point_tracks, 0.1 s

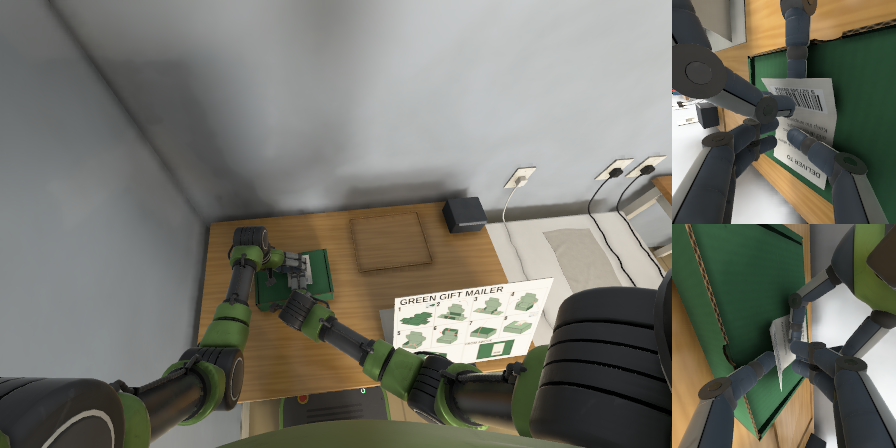R -112 183 957, -13 -38 91, -6 -92 -39, 15, tips 0 -17 146, 12 15 146, -12 15 146. L -117 141 991, 69 32 65, -72 40 57, 9, tips 0 12 144, 12 -14 146, -12 -14 146. Base. Camera 1023, 0 -51 -86
0: (299.7, 306.6, 0.847)
1: (299.3, 286.8, 0.964)
2: (298.1, 277.4, 0.950)
3: (0.000, -0.017, 0.146)
4: (0.012, 0.015, 0.146)
5: (-0.012, 0.015, 0.146)
10: (267.2, 257.9, 0.913)
11: (295.4, 268.3, 0.999)
12: (301.3, 265.5, 0.983)
13: (0.000, 0.012, 0.144)
14: (0.012, -0.014, 0.146)
15: (-0.012, -0.014, 0.146)
base: (0.000, 0.000, 0.000)

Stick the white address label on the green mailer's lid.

0: (299.4, 307.2, 0.838)
1: (299.6, 289.7, 0.956)
2: (298.2, 280.0, 0.945)
3: (0.000, -0.016, 0.145)
5: (-0.012, 0.015, 0.147)
10: (268.4, 259.6, 0.918)
11: (294.7, 271.0, 1.008)
12: (304.2, 266.3, 0.982)
13: (0.000, 0.030, 0.149)
14: (0.012, -0.015, 0.146)
15: (-0.012, -0.015, 0.146)
